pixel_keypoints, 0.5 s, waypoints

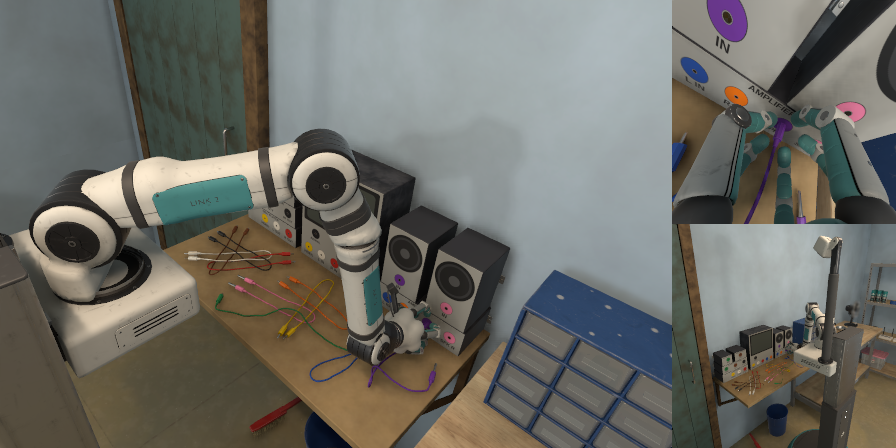R 214 249 1085, 59 3 81, 58 68 -45, 39, tips 0 -27 146, 26 -8 146, 15 22 146, -16 23 147, -26 -9 146. Base. Camera 853, 7 -83 -55

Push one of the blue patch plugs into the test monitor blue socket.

R553639462568624468582649469t500501501i499500501m500500500r500498500l501500501 B500500500
